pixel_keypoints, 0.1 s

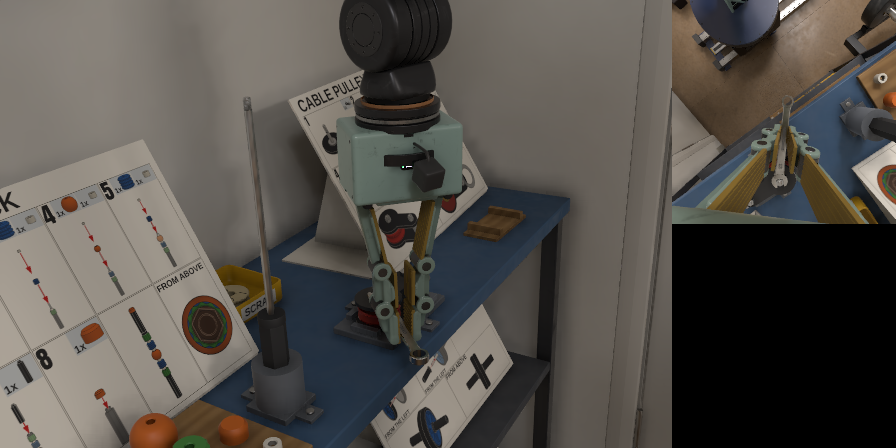R 77 112 861, 5 92 38, -98 13 -17, 12. Camera 495, -7 -92 -38

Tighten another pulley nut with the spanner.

R556502499565641497549643500
